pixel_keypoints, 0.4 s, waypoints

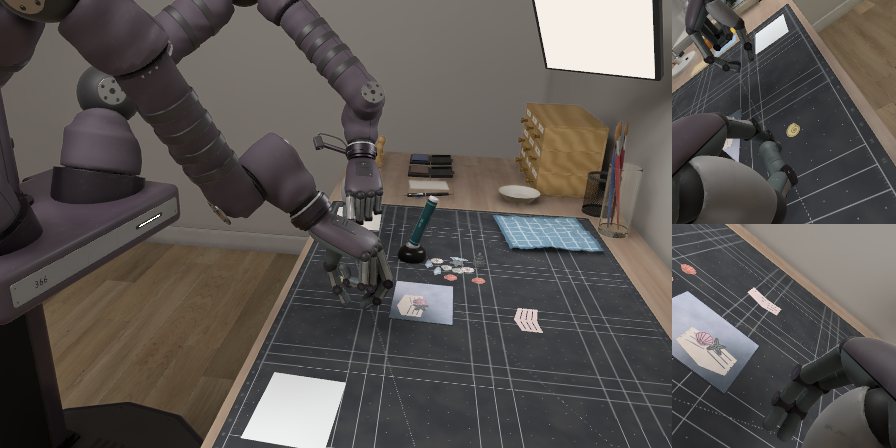R 31 116 912, 6 93 37, 99 0 -16, 15, tips 15 27 140, 23 57 141, 6 56 141, -9 33 70, -22 32 63. L 36 16 1207, -2 93 37, -2 -37 93, 0, tips 32 -81 95, 22 -121 138, 5 -32 67, -9 -30 61, -22 -31 56. Camera 509, 2 -93 -37

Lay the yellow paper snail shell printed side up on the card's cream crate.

R514504500507609500531609499t500500500i500500500m500500500r500500500l500500500 L512447475t500500499m500500500l500500500
